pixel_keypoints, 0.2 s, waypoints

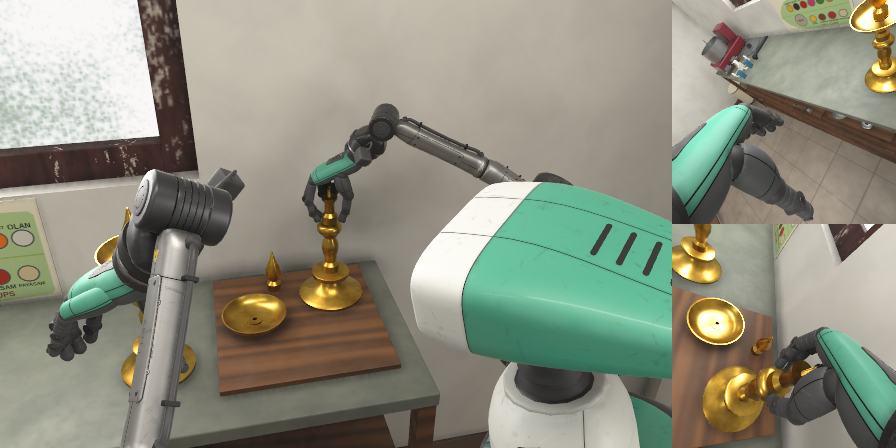R -12 -18 1201, 3 87 50, -97 -9 22, 33, tips 15 23 124, 23 71 125, 7 71 126, -9 40 63, -21 39 57. L -217 132 639, 1 87 50, 94 17 -31, 96, tips 15 12 123, 21 -106 124, 4 -106 125, -13 -107 122, -28 -104 102. Base. Camera 1568, -1 -87 -50

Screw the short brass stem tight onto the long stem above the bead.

R491403500504482509482488491t500505500i500496500m500494500r499500503l500500502 L273541500 B500500500
